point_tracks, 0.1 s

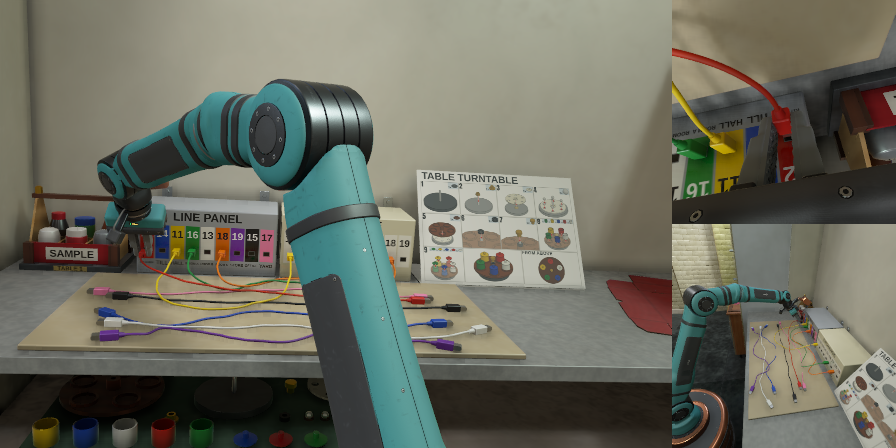R -415 55 1228, -11 68 72, -99 -4 -11, 14. Camera 381, 6 -98 -19
0: (133.9, 209.7, 1.141)
1: (150.1, 248.9, 1.230)
2: (133.9, 248.3, 1.226)

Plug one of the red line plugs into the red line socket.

0: (134.4, 209.4, 1.144)
1: (147.2, 248.4, 1.232)
2: (137.6, 248.1, 1.229)
